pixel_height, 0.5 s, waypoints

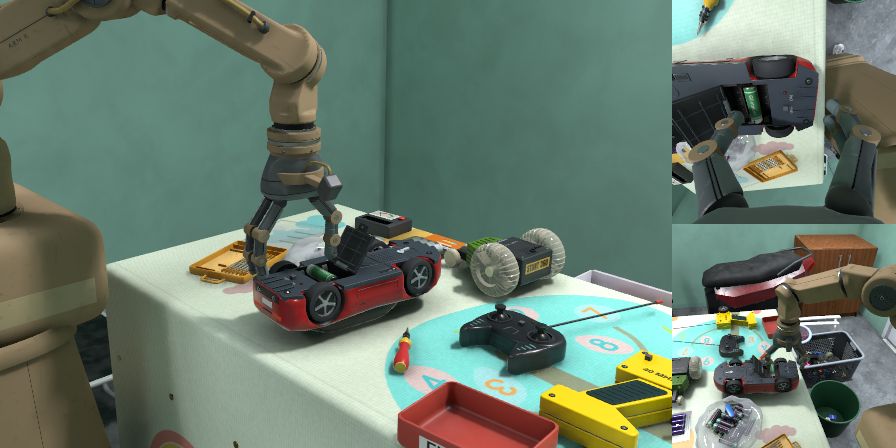R -48 313 834, -1 100 0, -82 -1 -57, 84, tips 0 -50 122, 10 48 124, -10 49 124. Camera 409, 0 31 95, 100 0 0

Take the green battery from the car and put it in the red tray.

R300255096501500499470t500514501i500482500m500482500
